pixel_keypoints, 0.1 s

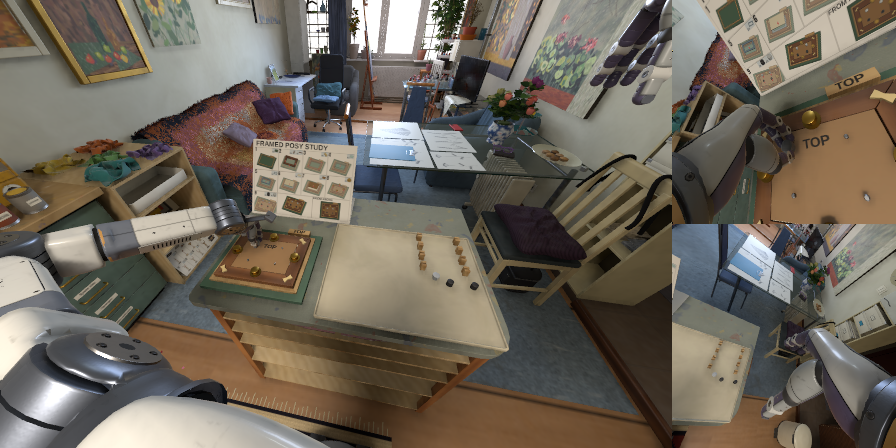R 373 -182 291, 0 75 66, 42 -60 68, 96, tips 15 -12 123, 21 106 124, 4 106 125, -13 107 122, -28 104 102. L -270 59 755, 0 75 67, 15 66 -74, 10, tips 14 -34 124, 26 -59 126, 5 -59 125, -11 -43 56, -22 -42 51. Base. Head 25 41. Camera 598, 0 -75 -66

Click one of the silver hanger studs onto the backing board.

R872107513803303510763280508 L411487511420531513420525503t505470487i495519492m500513494r500500500l501501501 B500500500
